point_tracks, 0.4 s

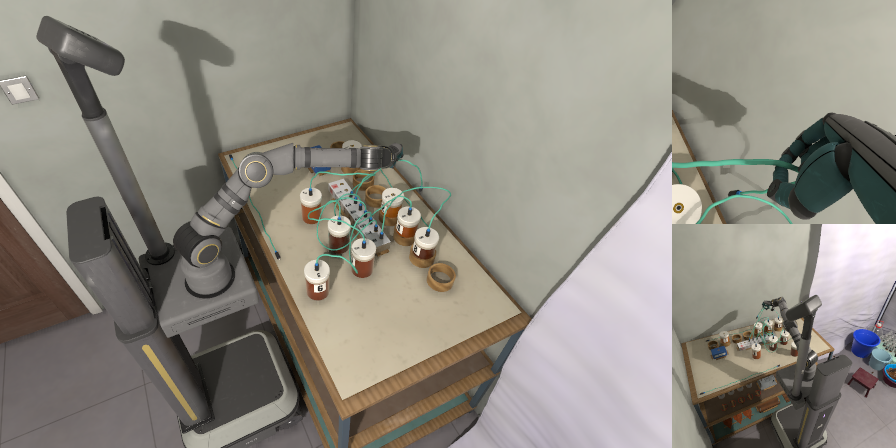R 192 -197 1364, 25 40 88, 57 -79 20, 0, tips 14 35 91, 16 42 92, 6 38 53. Base. Camera 1187, 0 -68 -73
0: (389.7, 140.6, 1.258)
1: (392.9, 164.3, 1.362)
2: (396.3, 159.6, 1.366)
3: (0.014, 0.035, 0.091)
4: (0.016, 0.042, 0.092)
5: (0.006, 0.038, 0.053)
base: (0.000, 0.000, 0.000)

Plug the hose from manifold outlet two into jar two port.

0: (390.0, 139.4, 1.249)
1: (393.5, 162.9, 1.354)
2: (396.9, 157.9, 1.358)
3: (0.016, 0.043, 0.086)
4: (0.018, 0.035, 0.087)
